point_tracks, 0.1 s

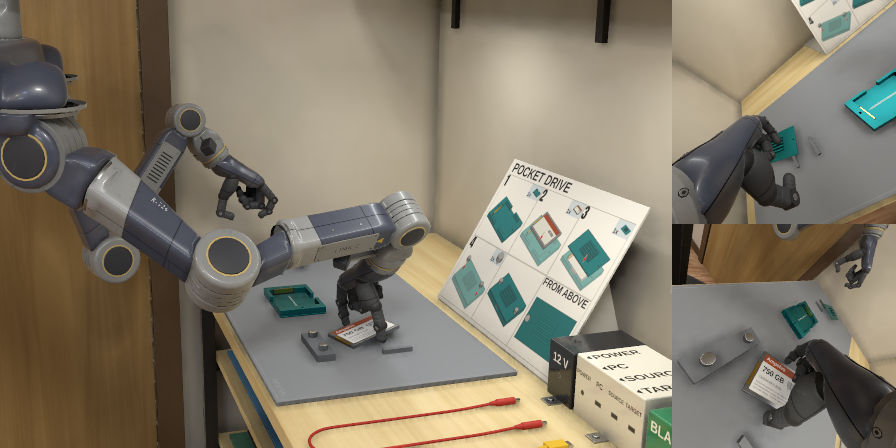R 45 172 1553, 12 94 31, -60 -19 78, 55, tips 15 0 125, 15 94 125, 6 44 74, -10 40 67, -22 39 60. L -182 -7 1880, 0 97 25, -96 7 -28, 30, tips 16 -15 107, 16 -78 108, 6 -44 74, -10 -40 66, -22 -39 60. Base. Camera 575, 0 -97 -25
0: (354.0, 259.1, 1.515)
1: (375.9, 331.9, 1.524)
2: (348.2, 319.8, 1.582)
3: (0.015, 0.000, 0.125)
4: (0.015, 0.094, 0.125)
5: (0.006, 0.044, 0.074)
6: (-0.010, 0.040, 0.067)
7: (-0.022, 0.039, 0.060)
10: (244.2, 161.2, 1.850)
11: (233.1, 220.4, 1.873)
12: (257.7, 218.7, 1.887)
13: (0.016, -0.015, 0.107)
14: (0.016, -0.078, 0.108)
15: (0.006, -0.044, 0.074)
16: (-0.010, -0.040, 0.066)
17: (-0.022, -0.039, 0.060)
base: (0.000, 0.000, 0.000)

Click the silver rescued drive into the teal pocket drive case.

0: (354.1, 258.9, 1.515)
1: (374.8, 331.2, 1.526)
2: (349.4, 320.1, 1.580)
3: (0.015, 0.003, 0.125)
4: (0.015, 0.089, 0.125)
5: (0.006, 0.043, 0.074)
7: (-0.021, 0.040, 0.059)
10: (244.2, 161.3, 1.851)
11: (233.2, 220.4, 1.873)
12: (257.6, 218.8, 1.887)
15: (0.006, -0.044, 0.075)
16: (-0.009, -0.041, 0.066)
